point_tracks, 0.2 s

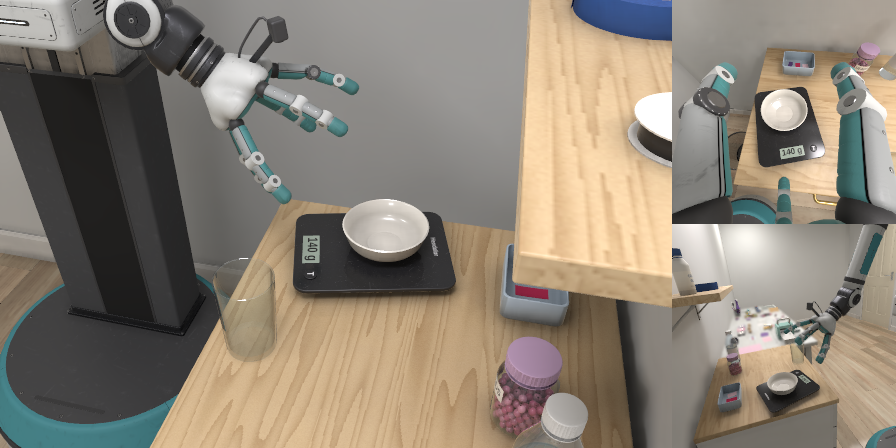R -36 -105 836, 77 56 29, -59 81 -1, 158, tips 0 -90 147, 86 -28 147, 53 73 147, -53 73 147, -86 -28 147. Camera 614, -1 -79 -62
0: (230.7, 83.7, 0.801)
1: (347.4, 86.0, 0.836)
2: (266.6, 197.6, 0.835)
3: (0.000, -0.090, 0.147)
4: (0.086, -0.028, 0.147)
5: (0.053, 0.073, 0.147)
6: (-0.053, 0.073, 0.147)
7: (-0.086, -0.028, 0.147)

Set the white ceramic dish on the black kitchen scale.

done
